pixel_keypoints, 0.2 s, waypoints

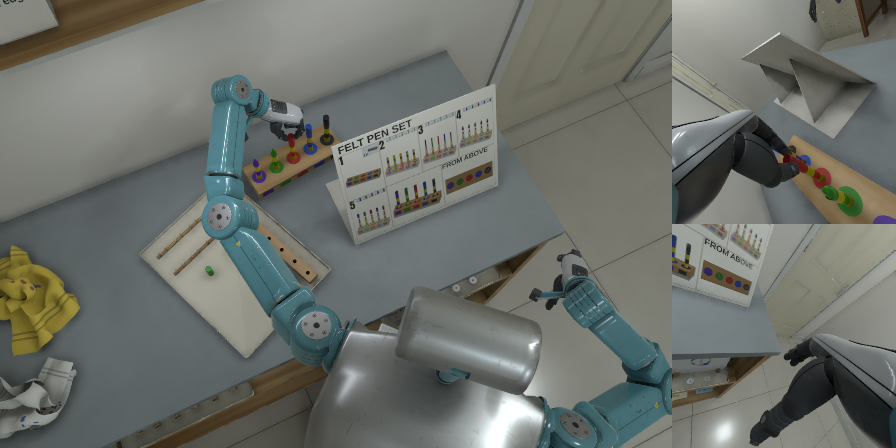R 498 130 1295, -1 38 93, 39 -85 35, 96, tips 15 -12 123, 21 106 124, 4 106 125. L -112 -218 1418, 4 38 93, -98 20 -4, 3, tips 16 -34 124, 16 -59 125, 6 -45 63. Base. Camera 1384, 0 -38 -93

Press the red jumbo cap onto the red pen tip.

L448329504451370503457368503t502483494i502517494m500500501
